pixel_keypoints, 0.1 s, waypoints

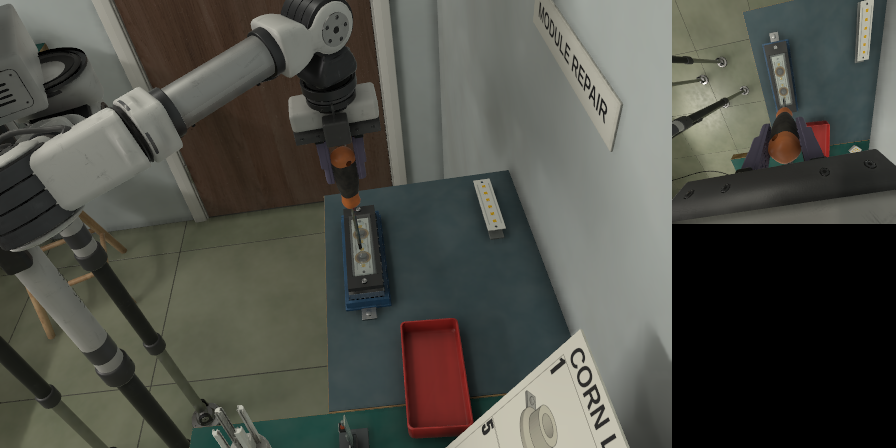R 13 -75 819, 16 70 70, 98 -17 -5, 33. Camera 759, -16 -70 -70

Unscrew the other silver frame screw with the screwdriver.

R495287537498384546518401519
